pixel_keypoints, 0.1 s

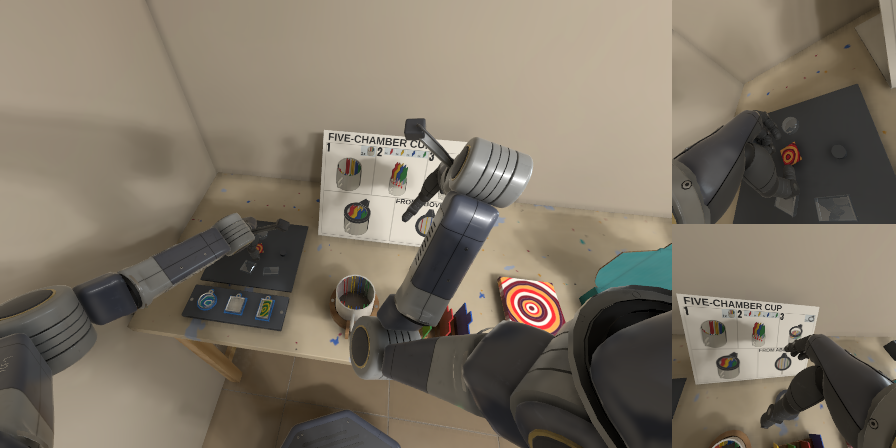R 166 -51 579, -31 43 85, 59 -61 53, 96, tips 15 -12 123, 21 106 124, 4 106 125, -13 107 122, -28 104 102. L -225 62 832, 0 63 78, 27 75 -60, 28, tips 16 -17 107, 16 -76 108, 6 -43 74, -9 -40 66, -21 -39 59. Base. Camera 1516, 0 -63 -78

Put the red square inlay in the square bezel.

R625404500570486500596436500 L410494509421543511419526505t500497499i500502499m500500499r499500499l499500499 B500500500
